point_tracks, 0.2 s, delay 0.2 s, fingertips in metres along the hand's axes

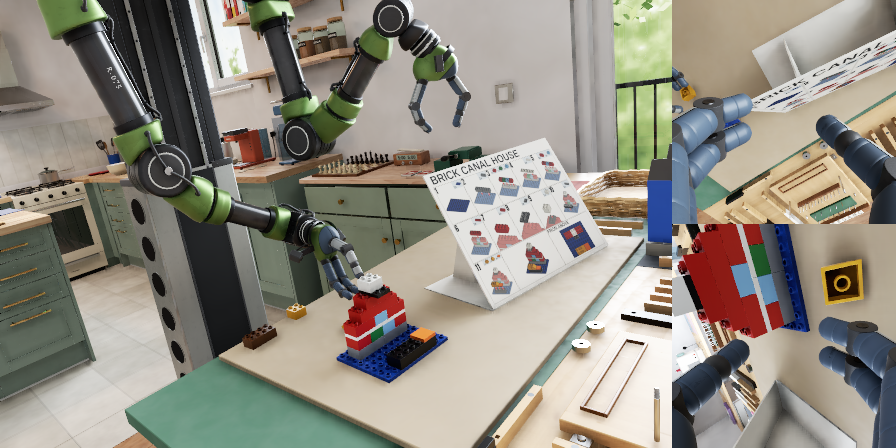R 37 118 986, 53 68 -50, -15 66 74, 49, tips 0 -34 145, 12 33 147, -12 33 147. L 221 -213 1018, 17 95 25, 99 -17 -1, 46, tips 0 32 146, 12 -30 146, -12 -31 147. Base. Camera 467, -17 -95 -25
0: (322.5, 239.6, 1.046)
1: (356.4, 270.9, 0.961)
2: (350.3, 290.4, 1.012)
3 thumb: (0.000, -0.034, 0.145)
4 index: (0.012, 0.033, 0.147)
5 middle: (-0.012, 0.033, 0.147)
10: (433.7, 62.0, 0.988)
11: (455.8, 118.7, 1.018)
12: (424.9, 124.1, 1.018)
13 thumb: (0.000, 0.032, 0.146)
14 index: (0.012, -0.030, 0.146)
15 middle: (-0.012, -0.031, 0.147)
base: (0.000, 0.000, 0.000)

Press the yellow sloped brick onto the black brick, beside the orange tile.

0: (328.3, 237.7, 1.037)
1: (353.6, 278.5, 0.953)
2: (363.1, 285.4, 1.016)
3 thumb: (0.000, -0.033, 0.145)
5 middle: (-0.012, 0.032, 0.146)
10: (433.7, 62.1, 0.987)
11: (455.8, 118.7, 1.018)
12: (425.0, 124.1, 1.018)
